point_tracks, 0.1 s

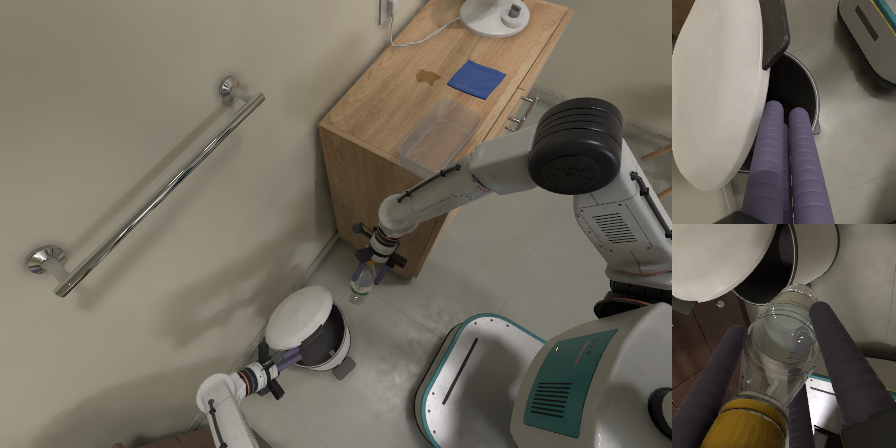R 85 148 961, -29 70 65, -4 -69 73, 63. L -118 378 953, 64 -11 76, 66 59 -47, 9. Camera 1498, -8 -43 -90
0: (379.6, 246.6, 0.883)
1: (365.6, 285.2, 0.930)
2: (362.8, 262.5, 0.991)
10: (261.0, 371.9, 0.861)
11: (297.5, 357.0, 0.946)
12: (291.6, 349.3, 0.959)

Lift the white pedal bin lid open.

0: (379.6, 246.4, 0.883)
1: (365.4, 283.7, 0.934)
2: (362.8, 263.7, 0.987)
10: (247.6, 367.1, 0.867)
11: (283.2, 351.0, 0.957)
12: (279.0, 345.9, 0.966)
